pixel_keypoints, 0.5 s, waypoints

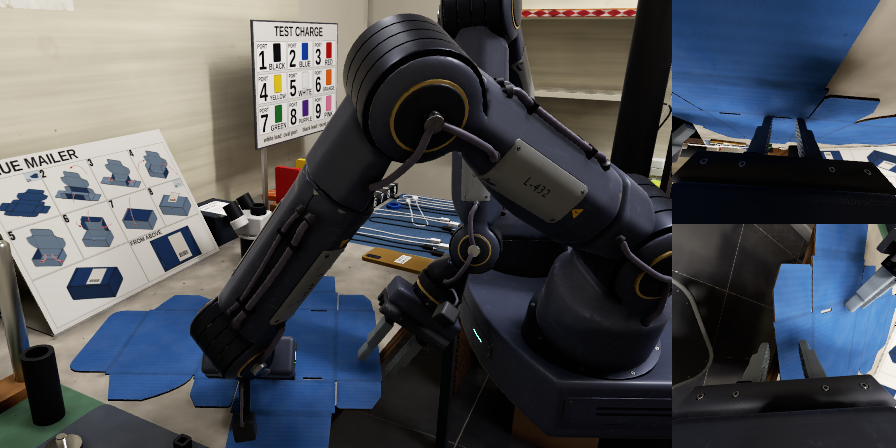R 63 201 817, -58 77 27, -81 -55 -18, 39. L -106 207 780, 0 41 91, -100 -2 1, 31. Base. Camera 469, 1 -95 -33

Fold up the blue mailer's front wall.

R580587489545693489512662490 L413701503408725502443726502 B500500500
